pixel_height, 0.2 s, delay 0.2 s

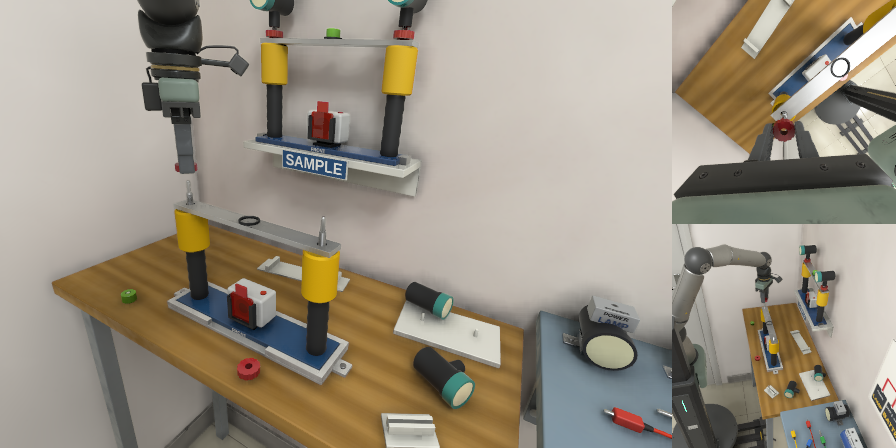R -225 132 528, 0 100 0, 42 0 -91, 30. Base. Camera 394, 3 38 92, 100 -7 0

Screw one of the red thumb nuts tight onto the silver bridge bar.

R187174242500475500470 B500500500
